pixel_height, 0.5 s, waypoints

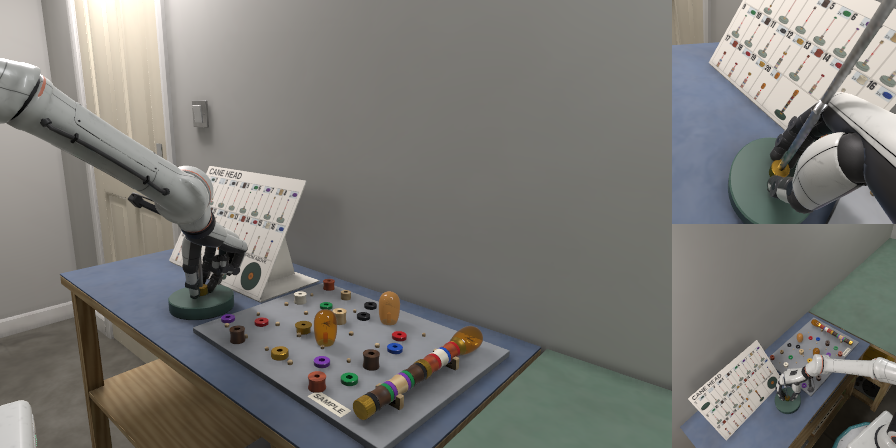R -295 378 972, -23 96 15, 34 -6 94, 19, tips 20 45 177, 34 85 177, 9 86 178, -14 57 83, -30 58 75. Base. Camera 429, 0 24 97, 100 0 0

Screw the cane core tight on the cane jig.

R200286049499540498485t502517495i499493498m499492497r499502496l500502497 B500500500
